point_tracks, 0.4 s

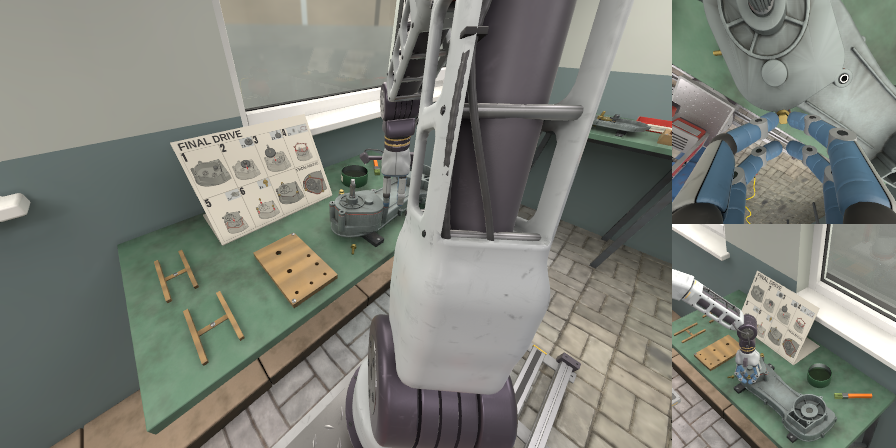R 162 -70 650, 10 77 63, 21 -63 75, 9, tips 18 -13 147, 18 12 147, -18 10 145, -18 -10 145. Base. Head -39 40. Camera 490, 0 -77 -64
0: (395.1, 157.7, 0.575)
1: (392.2, 201.0, 0.639)
2: (392.5, 195.4, 0.661)
3: (0.018, -0.013, 0.147)
4: (0.018, 0.012, 0.147)
5: (-0.018, 0.010, 0.145)
6: (-0.018, -0.010, 0.145)
base: (0.000, 0.000, 0.000)
head: (-0.685, 0.699)

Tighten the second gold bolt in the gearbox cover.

0: (394.8, 158.0, 0.573)
1: (389.9, 201.2, 0.638)
2: (393.4, 198.0, 0.650)
3: (0.018, -0.009, 0.145)
4: (0.018, 0.007, 0.145)
5: (-0.018, 0.009, 0.145)
6: (-0.018, -0.009, 0.145)
